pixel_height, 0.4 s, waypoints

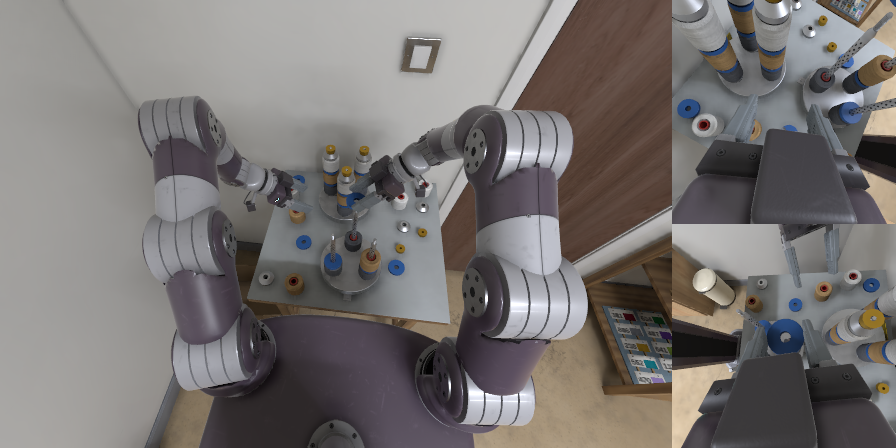R 55 558 441, -70 71 -5, -7 1 100, 51. L -93 647 509, 68 71 18, 25 1 -97, 71. Base. Camera 838, 0 84 54, 100 0 0

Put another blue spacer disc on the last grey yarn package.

R357199272500500500492 L291205078500521500500 B500500500
